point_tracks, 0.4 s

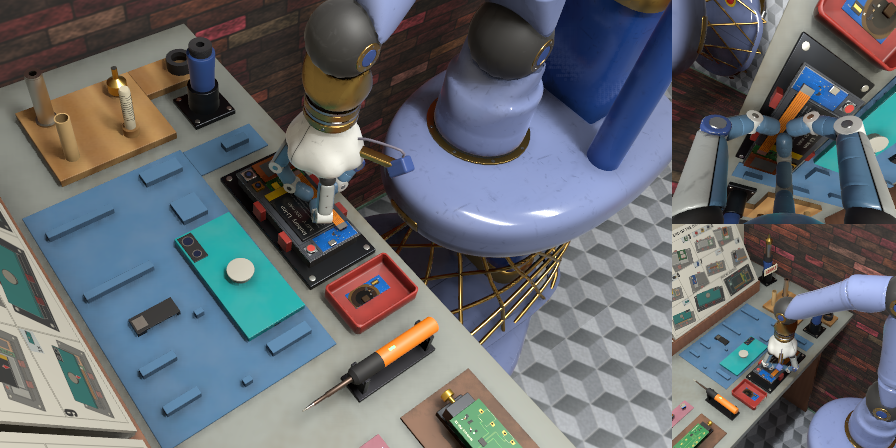R -25 -28 876, -13 60 79, -79 42 -45, 8, tips 0 -13 132, 10 6 132, -10 6 132. Camera 707, 10 -60 -79
0: (326.0, 132.7, 0.781)
1: (323.6, 195.8, 0.883)
2: (305.1, 205.2, 0.870)
3: (0.000, -0.013, 0.132)
4: (0.010, 0.006, 0.132)
5: (-0.010, 0.006, 0.132)

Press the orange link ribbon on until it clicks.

0: (325.1, 134.2, 0.783)
1: (328.1, 194.4, 0.888)
2: (298.6, 209.3, 0.868)
3: (0.000, -0.021, 0.132)
4: (0.018, 0.010, 0.133)
5: (-0.018, 0.011, 0.133)
